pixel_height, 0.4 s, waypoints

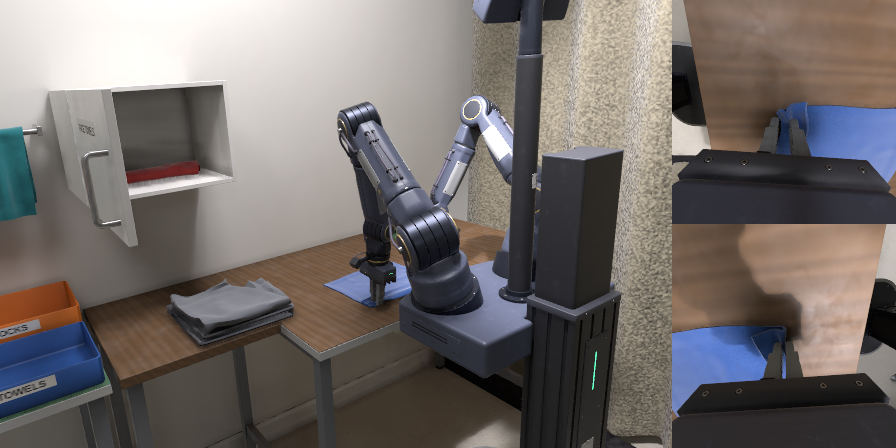R 272 645 1519, -2 100 3, 58 4 -81, 5. L 84 645 1383, -5 100 7, -57 -9 82, 15. Base. Camera 665, -2 28 96, 100 6 0

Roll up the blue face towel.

R432277020500500500501 L376296028497500497502 B500500500
